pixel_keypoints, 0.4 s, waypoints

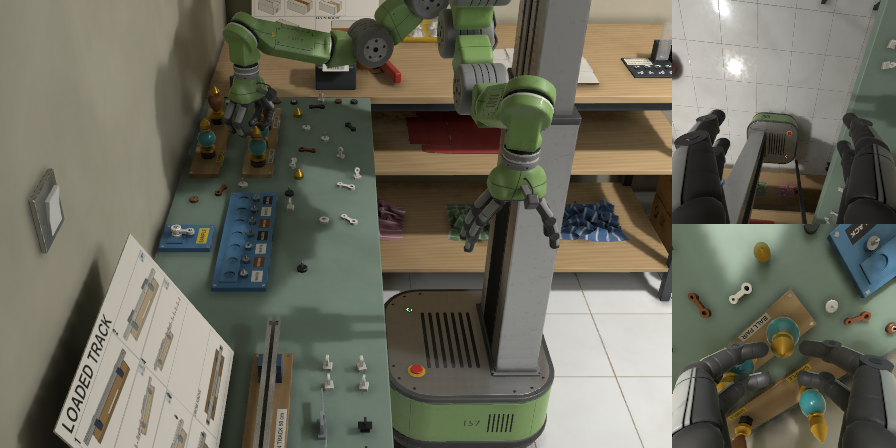R -208 -223 1992, 1 83 55, -63 43 -65, 29, tips 18 -22 130, 18 23 130, -18 22 130, -18 -22 130. L 300 23 1414, 0 83 56, -100 4 -5, 126, tips 18 74 147, 18 -74 147, -18 -74 147, -18 74 147. Base. Camera 1016, -1 -83 -56

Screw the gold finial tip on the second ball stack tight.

R409299494411362494414373493t500500500i500500500m500500500r500500500 L679430500 B500500500
